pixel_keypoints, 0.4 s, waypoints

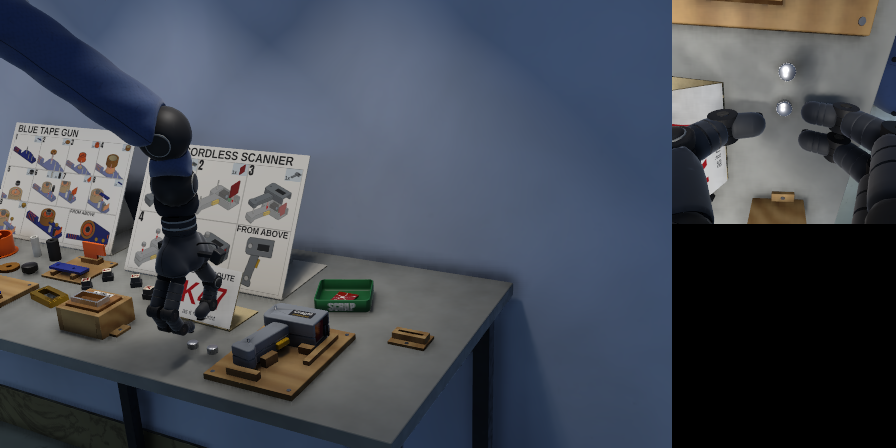R -260 179 1443, 5 94 34, -48 32 -82, 31, tips 0 -29 159, 15 25 160, -15 25 160. Camera 1520, -5 -94 -34

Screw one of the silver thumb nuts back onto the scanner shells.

R349569504365652503349668506t500502499i500500500m500500500
